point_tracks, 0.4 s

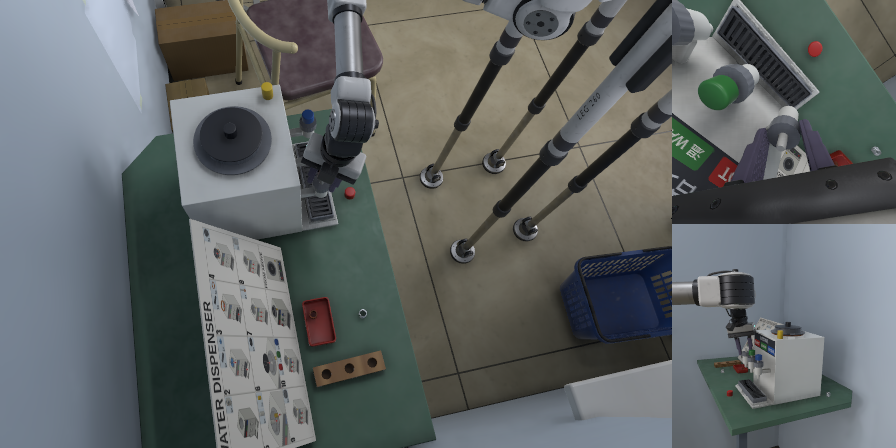R -28 -88 1043, -25 37 90, 92 38 9, 37. Base. Camera 1121, 5 -35 -94
0: (335.8, 151.6, 0.936)
1: (308.7, 174.9, 1.041)
2: (334.2, 185.7, 1.046)
base: (0.000, 0.000, 0.000)

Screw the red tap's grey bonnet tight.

0: (335.3, 152.4, 0.937)
1: (317.6, 171.2, 1.051)
2: (324.6, 191.4, 1.037)
